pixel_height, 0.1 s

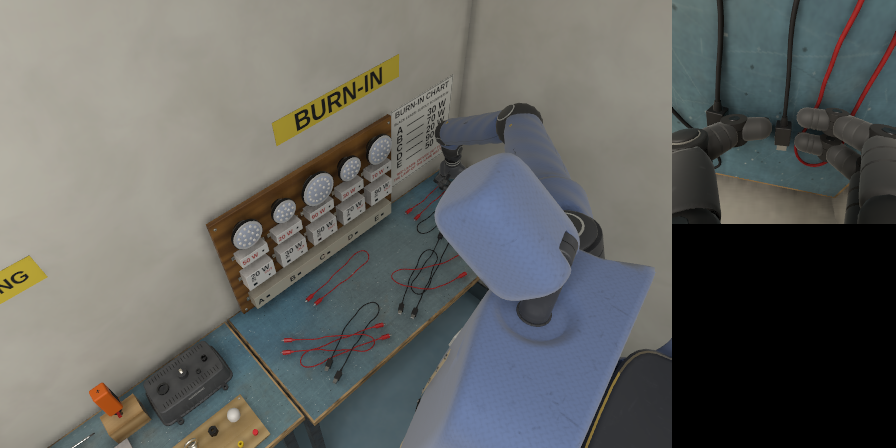R 374 1420 1468, 15 98 14, -80 4 60, 24, tips 0 -24 159, 15 22 157, -15 23 160. Base. Camera 1424, -6 73 68, 100 8 0

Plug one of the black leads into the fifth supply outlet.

R454191000500499498499t500502500i500500505m500498500 B500500500
